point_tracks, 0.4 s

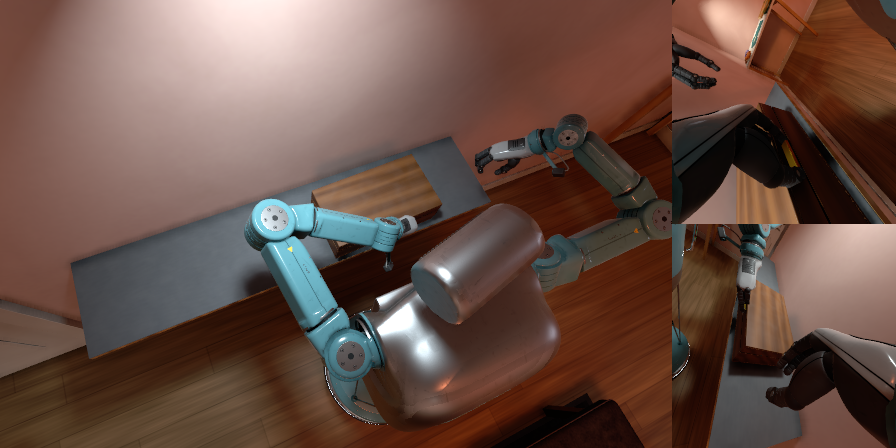R 436 -153 1089, -9 38 92, -98 -19 -1, 32, tips 15 23 124, 21 70 125, 4 70 126. L 171 16 1137, -23 7 97, -91 35 -24, 28, tips 16 -17 125, 16 -76 126, 6 -45 63. Base. Camera 1136, 9 -38 -92
0: (510.5, 145.1, 0.978)
1: (497.9, 170.8, 1.089)
2: (480.0, 167.2, 1.088)
3: (0.015, 0.023, 0.124)
4: (0.021, 0.070, 0.125)
5: (0.004, 0.070, 0.126)
10: (409.6, 225.9, 1.021)
11: (385.6, 231.3, 1.132)
12: (399.8, 225.5, 1.143)
13: (0.016, -0.017, 0.125)
14: (0.016, -0.076, 0.126)
15: (0.006, -0.045, 0.063)
base: (0.000, 0.000, 0.000)

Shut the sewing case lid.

0: (510.4, 145.1, 0.978)
1: (497.8, 170.8, 1.089)
2: (479.9, 167.1, 1.088)
3: (0.015, 0.024, 0.124)
10: (408.6, 226.1, 1.025)
11: (386.9, 230.6, 1.137)
12: (396.8, 226.5, 1.145)
13: (0.016, -0.032, 0.121)
14: (0.017, -0.059, 0.122)
